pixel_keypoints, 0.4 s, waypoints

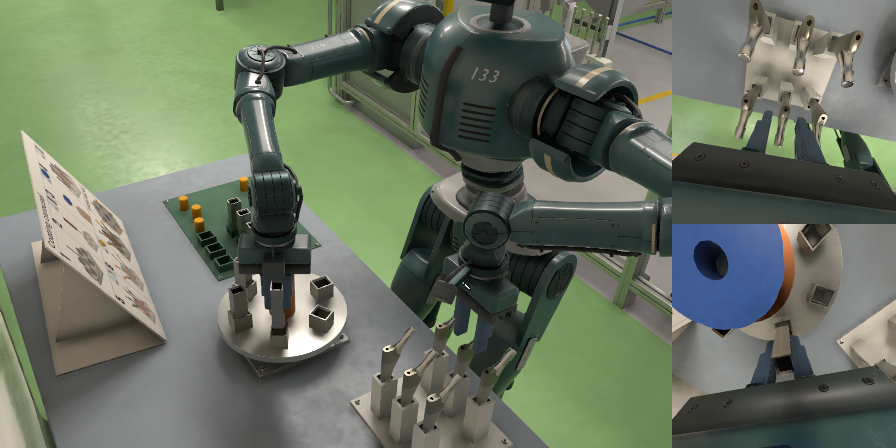R -95 125 1130, -1 82 57, 100 1 1, 19. L 201 167 1035, -1 82 57, -51 -49 70, 33. Base. Camera 895, 1 -82 -57

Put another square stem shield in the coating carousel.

R438529503435616503447616503 L643571500621649500644681500 B500500500
